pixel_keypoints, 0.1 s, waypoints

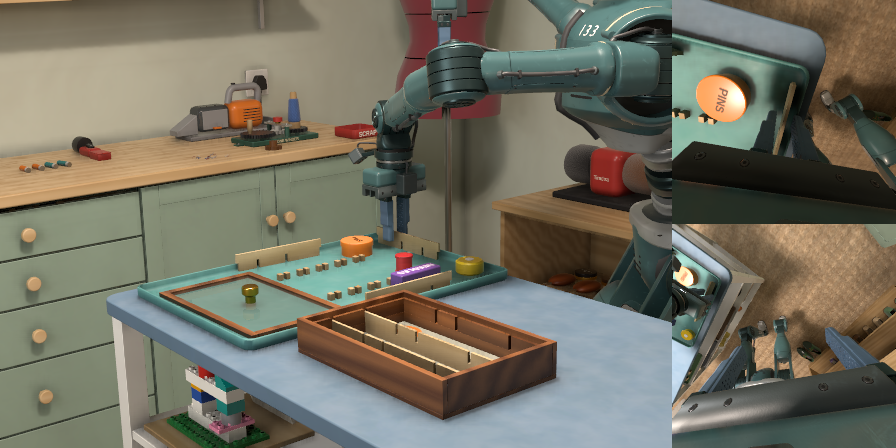R 213 -328 2038, 3 97 24, 7 -24 97, 110. L 107 15 1868, 3 97 24, 80 -16 57, 22. Base. Camera 495, -3 -97 -24

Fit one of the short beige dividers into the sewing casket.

L557413500562509497554513503 B500500500
